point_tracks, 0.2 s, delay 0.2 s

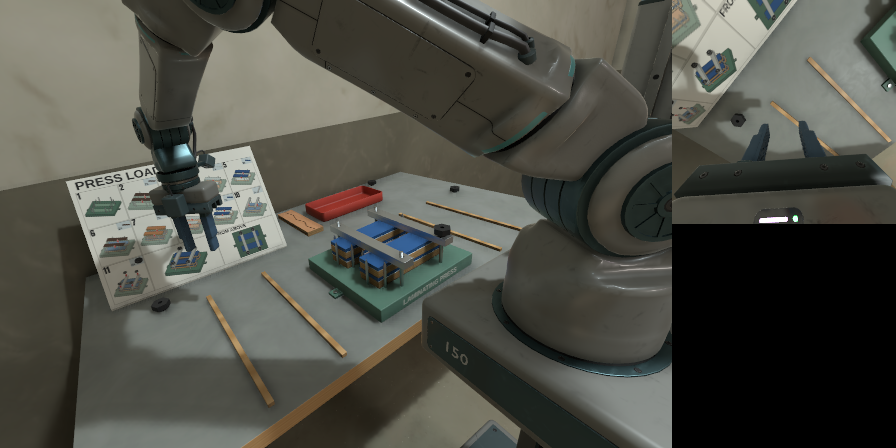R -266 39 609, 11 90 41, 98 -4 -17, 41. Base. Camera 404, -10 -90 -42
0: (181.4, 184.9, 0.559)
1: (186.5, 243.3, 0.614)
2: (214.7, 242.5, 0.604)
base: (0.000, 0.000, 0.000)

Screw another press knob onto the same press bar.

0: (130.8, 192.5, 0.560)
1: (136.2, 254.9, 0.597)
2: (170.6, 245.0, 0.622)
